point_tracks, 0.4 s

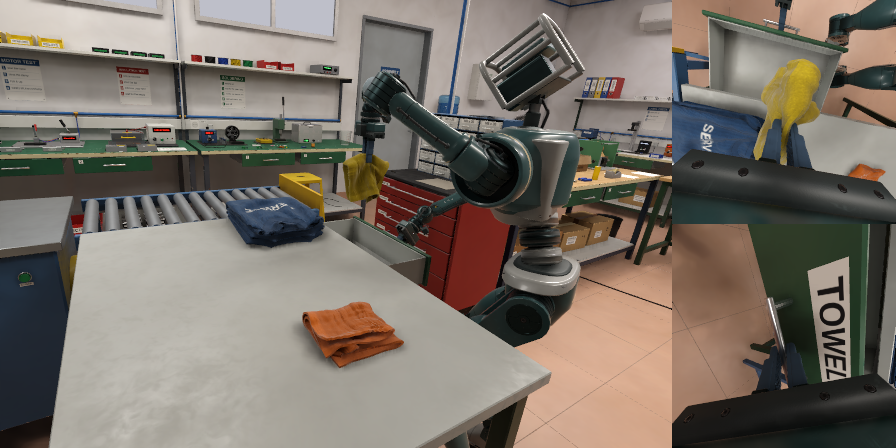R 234 106 1526, -69 70 -17, -51 -64 -58, 9. L 105 -222 1249, -6 94 32, 50 31 -81, 9. Base. Camera 1274, 6 -94 -33
0: (410.4, 228.1, 1.547)
1: (393.0, 250.7, 1.535)
2: (390.0, 246.5, 1.518)
10: (369.3, 121.1, 1.210)
11: (368.5, 158.4, 1.237)
12: (363.6, 157.0, 1.260)
base: (0.000, 0.000, 0.000)

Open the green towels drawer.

0: (413.8, 226.9, 1.555)
1: (396.1, 248.7, 1.540)
2: (394.1, 245.8, 1.529)
10: (369.8, 120.8, 1.209)
11: (368.6, 158.0, 1.238)
12: (364.4, 156.8, 1.258)
